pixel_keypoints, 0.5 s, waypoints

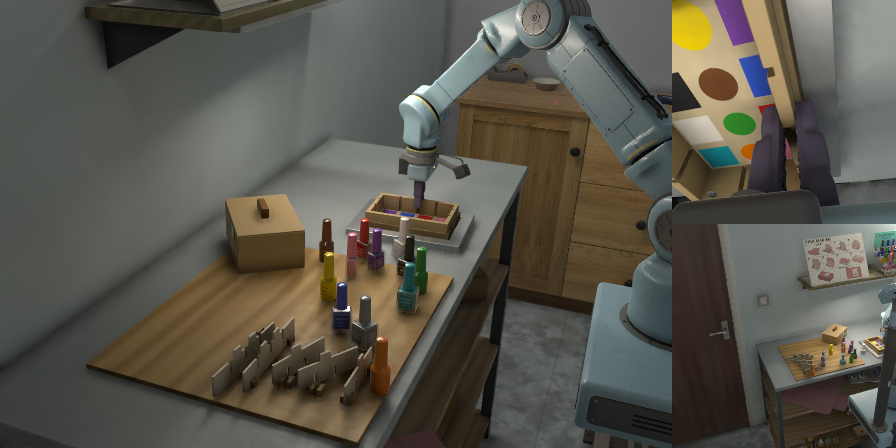R 172 -48 1567, -2 91 41, 34 -38 86, 8. Base. Camera 634, 2 -91 -41

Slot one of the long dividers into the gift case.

R584377498578465494583455502 B500500500
